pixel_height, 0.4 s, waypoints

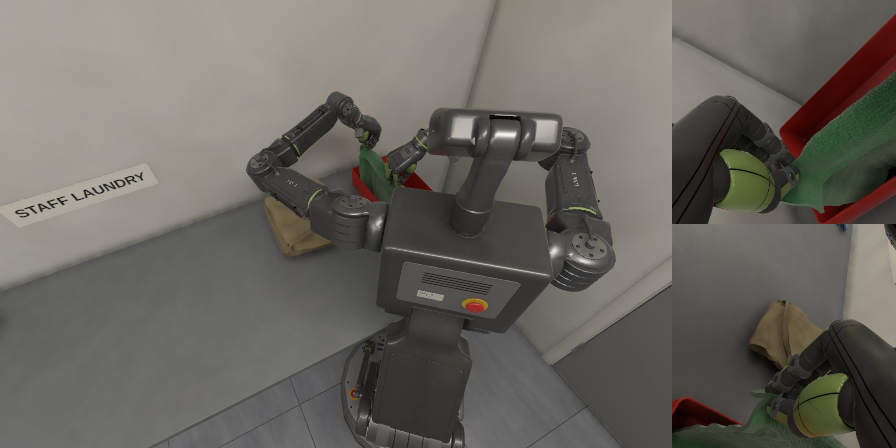R 163 718 759, -7 99 14, -92 -1 -39, 0, tips 15 39 125, 22 51 126, 4 51 126, -13 47 122, -27 48 109. L 80 717 943, -6 99 15, -92 0 -38, 0, tips 18 -46 122, 17 -60 127, 3 -51 124, -13 -48 122, -27 -50 109. Base. Camera 973, -3 77 64, 100 4 0

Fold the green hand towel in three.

R400182248500504501500t504535483i497479490m501491495r500500500 L369146249500499501500t502476487i503523491m501506496r500500500l500500500 B500500500
